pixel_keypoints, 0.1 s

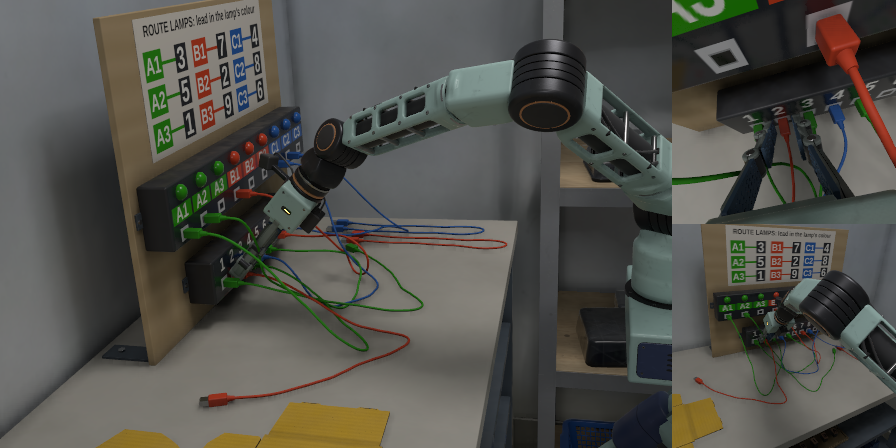R -154 68 1348, -59 69 42, 27 -33 91, 27. Base. Camera 570, -7 -95 -32

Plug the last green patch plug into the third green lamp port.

R451481498 B500500500
